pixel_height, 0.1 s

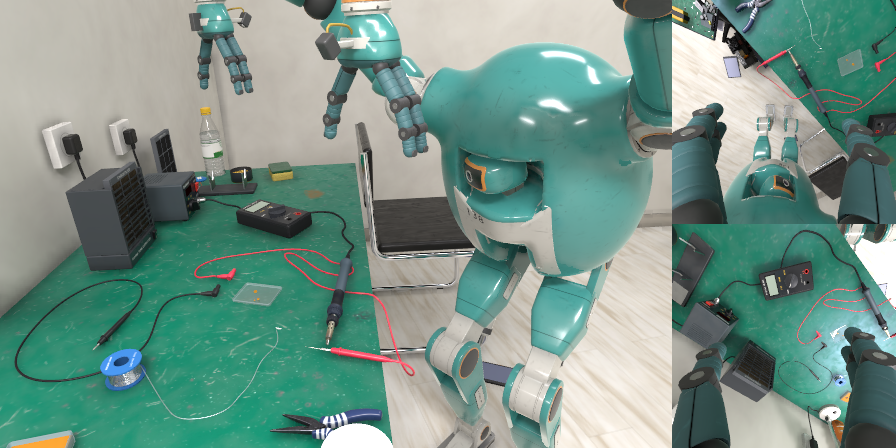R -236 111 971, 0 100 0, 71 0 -71, 126, tips 0 -75 146, 12 74 147, -12 74 147. L 37 146 607, 0 100 0, -71 0 71, 126, tips 0 75 145, 12 -74 147, -12 -74 147. Camera 451, -2 41 91, 100 6 0

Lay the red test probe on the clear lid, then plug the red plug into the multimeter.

L369137302500501500500t500495500i500505500m500505500
